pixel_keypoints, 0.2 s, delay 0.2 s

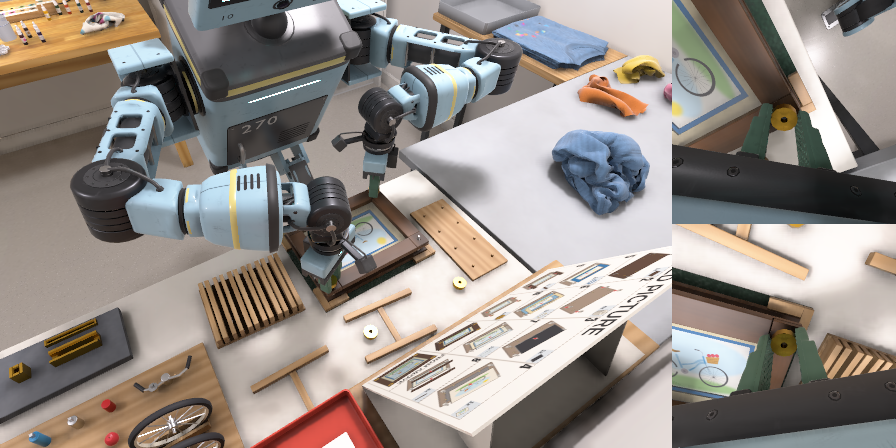R -10 109 769, 2 65 76, -50 66 -56, 25. L 92 -87 939, 2 66 75, 19 -74 65, 26. Base. Camera 706, -1 -66 -75

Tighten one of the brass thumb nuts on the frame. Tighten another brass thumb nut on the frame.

R492525499502579485484583514 L540383500543440490530448510 B500500500
